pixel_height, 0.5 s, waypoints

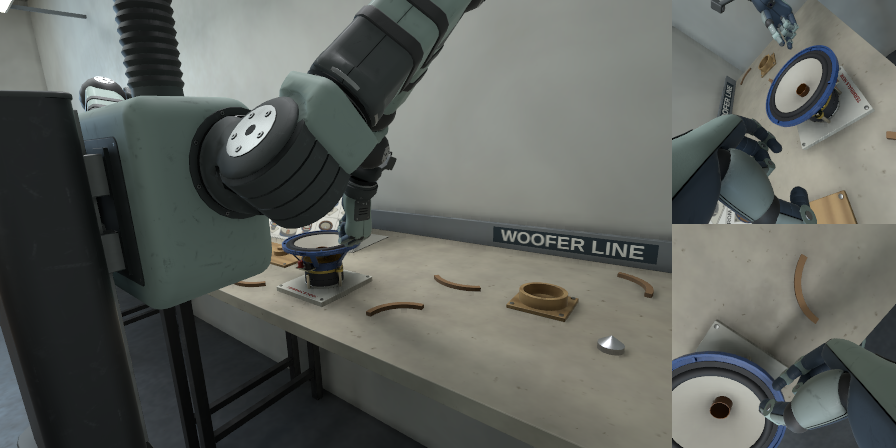R 2 205 759, -48 50 72, 23 86 -45, 5, tips 13 26 104, 13 52 105, 5 36 62, -8 34 55. L -189 180 968, 1 100 1, -92 0 39, 27, tips 13 -12 91, 13 -66 92, 5 -37 62, -9 -34 55. Base. Camera 351, -2 23 97, 100 7 0

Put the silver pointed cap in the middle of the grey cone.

R342230152500500500509t500491502i500511502m499501510r500500500 L267207171500500500501t500500500i500500500m500500500r500500500 B500500500
